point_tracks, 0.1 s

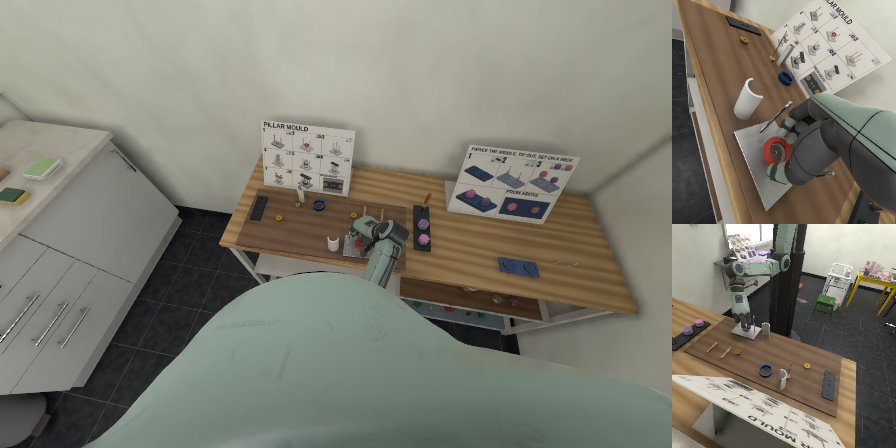R 102 70 974, 2 53 84, -47 -74 48, 47, tips 19 19 149, 31 85 150, 8 85 150, -13 50 71. Camera 943, 0 -52 -86
0: (362.9, 224.5, 0.873)
1: (364.9, 247.0, 0.958)
2: (356.2, 233.9, 0.991)
3: (0.019, 0.019, 0.149)
4: (0.031, 0.085, 0.150)
5: (0.008, 0.085, 0.150)
6: (-0.013, 0.050, 0.071)

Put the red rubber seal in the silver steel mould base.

0: (362.8, 225.1, 0.876)
1: (363.8, 246.0, 0.965)
2: (357.1, 235.8, 0.991)
3: (0.020, 0.026, 0.148)
4: (0.031, 0.083, 0.149)
5: (0.008, 0.083, 0.149)
6: (-0.013, 0.049, 0.072)
